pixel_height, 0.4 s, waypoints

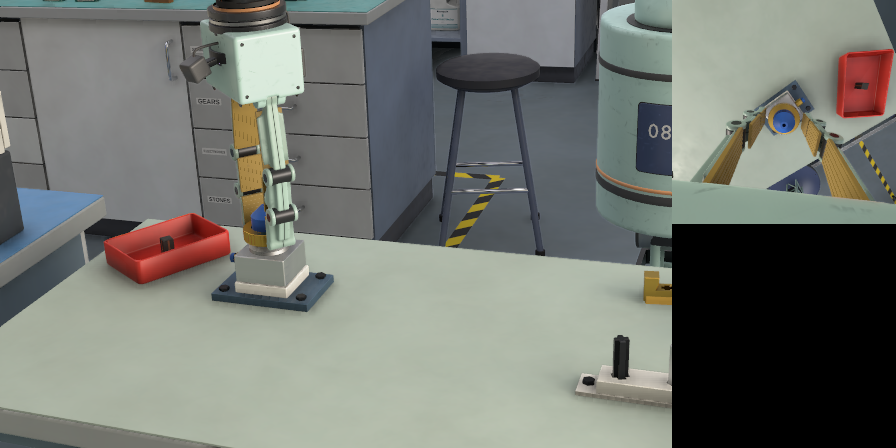R -118 508 1272, 0 100 0, -43 0 90, 71. Camera 608, -2 38 92, 100 6 0

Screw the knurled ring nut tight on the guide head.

R266216101500423500501
